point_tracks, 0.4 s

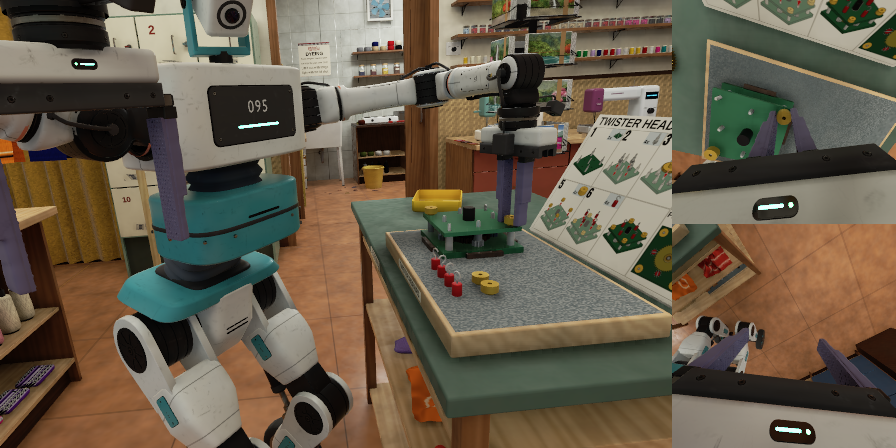R -201 22 382, 6 96 28, -57 26 -78, 128. L 332 -13 814, 6 96 28, 48 22 -85, 26. Base. Camera 333, -6 -96 -28
0: (77.6, 107.4, 0.349)
1: (179.1, 225.3, 0.440)
2: (11.6, 277.2, 0.324)
10: (514.7, 152.2, 0.781)
11: (521.1, 218.6, 0.795)
12: (501.1, 213.7, 0.833)
base: (0.000, 0.000, 0.000)

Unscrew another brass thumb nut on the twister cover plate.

0: (77.8, 107.6, 0.349)
1: (179.2, 225.4, 0.440)
2: (11.7, 277.4, 0.324)
10: (514.7, 152.3, 0.781)
11: (516.5, 216.1, 0.813)
12: (505.4, 216.3, 0.815)
